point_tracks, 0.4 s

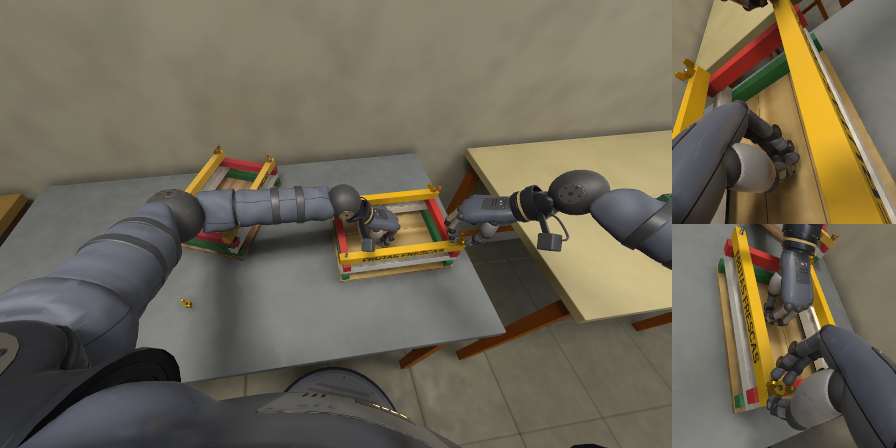R 290 33 594, 0 59 81, -87 -39 28, 16, tips 14 29 125, 23 60 125, 6 61 124, -10 42 59, -22 41 53. L 124 50 703, 2 58 82, -95 26 -16, 0, tips 14 -44 123, 23 -50 125, 6 -50 125, -10 -43 56, -22 -42 51. Base. Camera 625, 0 -59 -81
0: (485.1, 203.7, 0.497)
1: (468.4, 240.7, 0.588)
2: (452.5, 234.2, 0.599)
3: (0.014, 0.029, 0.125)
4: (0.023, 0.060, 0.125)
5: (0.006, 0.061, 0.124)
6: (-0.010, 0.042, 0.059)
7: (-0.022, 0.041, 0.053)
10: (386.3, 215.1, 0.605)
11: (376.7, 242.4, 0.701)
12: (383.5, 240.4, 0.705)
13: (0.014, -0.044, 0.123)
14: (0.023, -0.050, 0.125)
15: (0.006, -0.050, 0.125)
16: (-0.010, -0.043, 0.056)
17: (-0.022, -0.042, 0.051)
base: (0.000, 0.000, 0.000)

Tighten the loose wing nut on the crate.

0: (484.9, 202.8, 0.500)
1: (471.7, 241.3, 0.590)
2: (449.1, 232.1, 0.604)
3: (0.015, 0.023, 0.125)
4: (0.024, 0.070, 0.125)
5: (0.006, 0.070, 0.125)
6: (-0.010, 0.041, 0.064)
7: (-0.021, 0.039, 0.058)
10: (384.1, 220.8, 0.624)
11: (374.4, 247.1, 0.719)
12: (381.1, 245.1, 0.723)
13: (0.017, -0.056, 0.119)
14: (0.021, -0.044, 0.122)
15: (0.005, -0.045, 0.122)
16: (-0.011, -0.043, 0.056)
